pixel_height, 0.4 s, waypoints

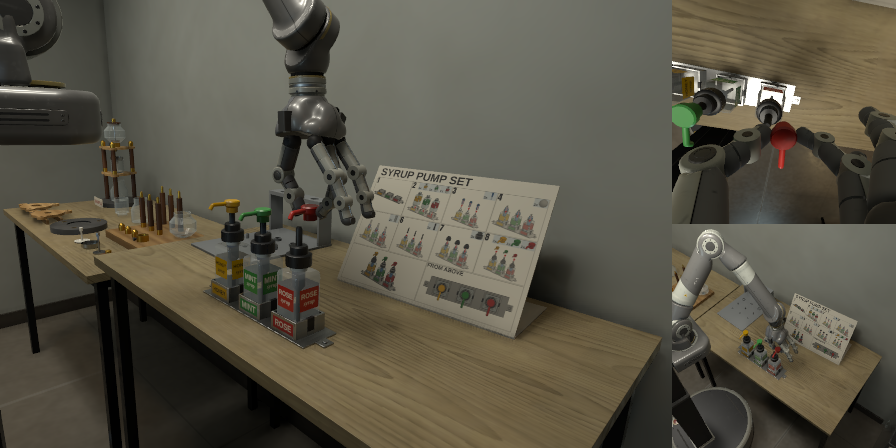R -37 145 743, 5 100 -2, 80 -5 -59, 26, tips 0 -26 176, 30 94 176, 0 23 178, -30 96 176. Base. Camera 381, 1 23 97, 100 -3 0

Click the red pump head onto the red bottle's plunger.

R298204232500516501484t500512496i500501500m500482494r500500500
